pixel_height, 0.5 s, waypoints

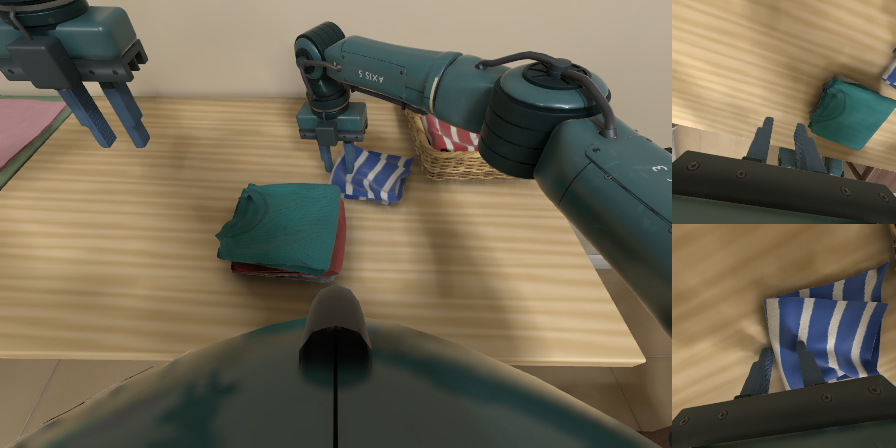R 7 409 464, 13 99 -3, 96 -14 -25, 32. L -245 221 303, -2 100 -1, 100 2 1, 29. Base. Head 0 52. Camera 424, 0 79 62, 100 0 0

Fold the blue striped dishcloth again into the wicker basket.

R343166013500500499488 L121133203 B500500500 E501500
